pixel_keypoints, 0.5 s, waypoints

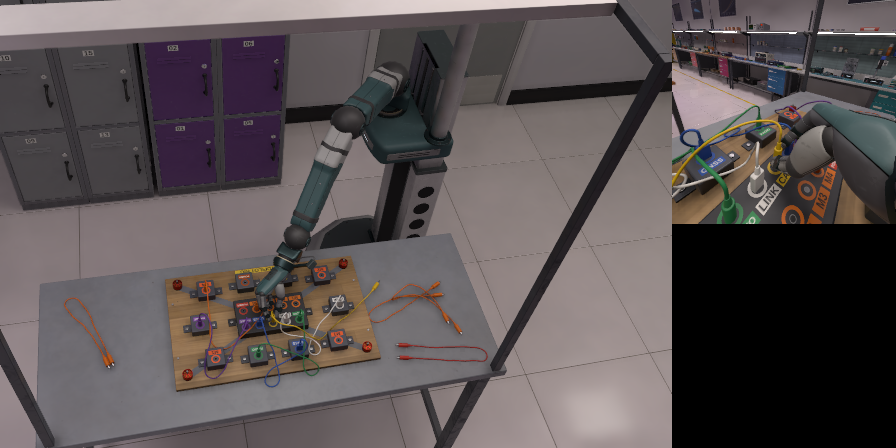R -181 262 2067, 8 97 24, -84 20 -51, 2, tips 13 34 124, 16 57 126, 7 45 64. Base. Camera 1846, 10 -63 -77

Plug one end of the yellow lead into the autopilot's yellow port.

R432577501437635500434637502t503513496i502490496m500500500 B500500501
